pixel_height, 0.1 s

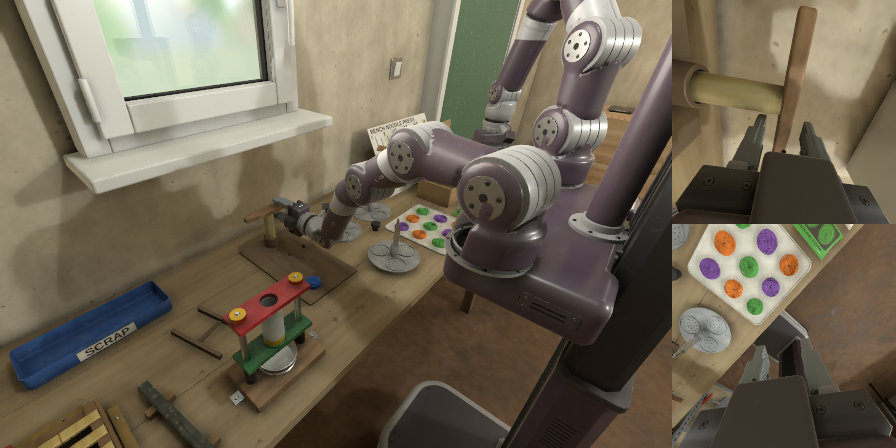R 448 393 927, 0 100 -1, 98 0 19, 42. L -178 526 927, -74 -1 67, 1 -100 0, 45. Base. Camera 666, 1 53 85, 100 -1 0

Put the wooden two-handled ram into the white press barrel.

R483170273500500500500 L275205140500500500500 B500500500
